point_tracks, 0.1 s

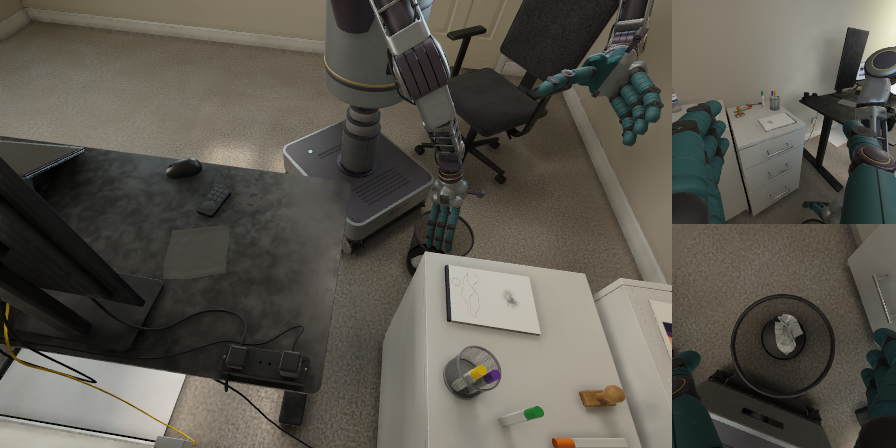R 473 -12 1413, 23 69 69, -49 69 -53, 202, tips 0 -149 209, 37 148 215, 0 148 215, -37 148 215. L 647 -297 868, -62 66 -43, -79 -52 33, 202, tips 0 120 232, 37 -117 234, 0 -117 234, -37 -117 234. Camera 1494, 4 -59 -81
0: (449.8, 198.6, 1.330)
1: (458.2, 202.3, 1.471)
2: (441.0, 239.5, 1.354)
3: (0.000, -0.149, 0.209)
4: (0.037, 0.148, 0.215)
5: (0.000, 0.148, 0.215)
6: (-0.037, 0.148, 0.215)
10: (604.0, 82.4, 0.919)
11: (547.3, 88.3, 0.904)
12: (637.9, 124.3, 0.832)
13: (0.000, 0.120, 0.232)
14: (0.037, -0.117, 0.234)
15: (0.000, -0.117, 0.234)
16: (-0.037, -0.117, 0.234)

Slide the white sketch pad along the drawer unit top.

0: (450.0, 198.0, 1.324)
1: (458.5, 201.9, 1.464)
2: (440.8, 238.9, 1.348)
3: (0.000, -0.148, 0.211)
4: (0.037, 0.146, 0.216)
5: (0.000, 0.146, 0.216)
6: (-0.037, 0.146, 0.216)
10: (604.1, 82.4, 0.919)
11: (547.3, 88.4, 0.904)
12: (637.9, 124.3, 0.832)
